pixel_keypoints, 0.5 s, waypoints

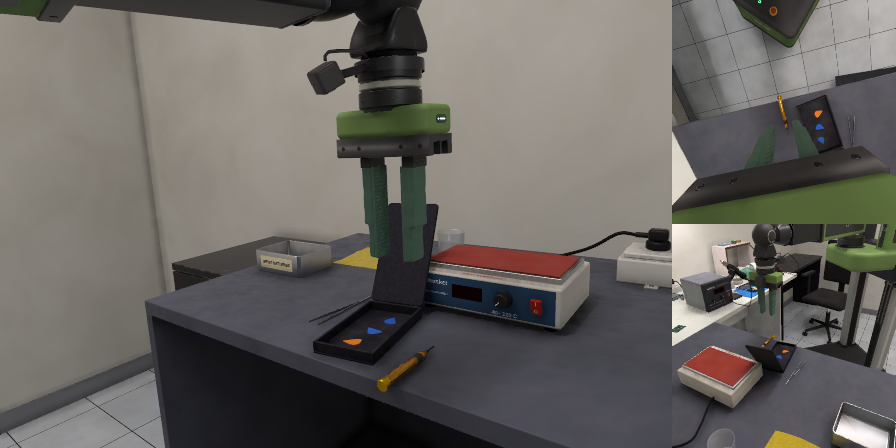R 64 24 502, 6 98 18, -76 -7 65, 30. Camera 264, -6 -98 -18

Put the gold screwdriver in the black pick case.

R558502536
